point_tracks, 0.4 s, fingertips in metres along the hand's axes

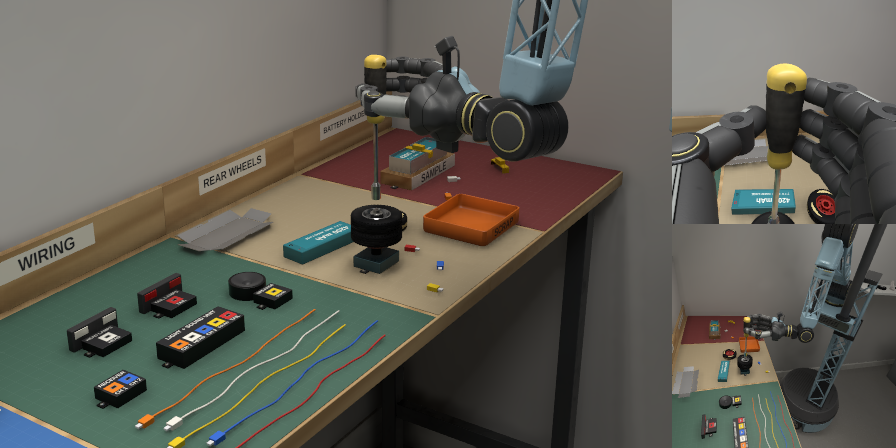R 68 -204 1549, -67 -28 69, 74 -29 60, 26, tips 0 -26 175, 30 21 178, 0 23 178, -30 18 178. Base. Camera 712, -2 -92 -39
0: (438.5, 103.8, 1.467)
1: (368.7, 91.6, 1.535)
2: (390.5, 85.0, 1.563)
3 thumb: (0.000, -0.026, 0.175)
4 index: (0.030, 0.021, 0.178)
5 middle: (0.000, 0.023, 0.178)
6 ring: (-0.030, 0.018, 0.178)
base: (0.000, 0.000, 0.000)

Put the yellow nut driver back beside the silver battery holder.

0: (401.0, 80.3, 1.508)
1: (334.0, 84.6, 1.578)
2: (347.7, 84.4, 1.601)
3 thumb: (0.000, -0.001, 0.165)
4 index: (0.030, 0.006, 0.172)
5 middle: (0.000, 0.008, 0.173)
6 ring: (-0.030, 0.004, 0.173)
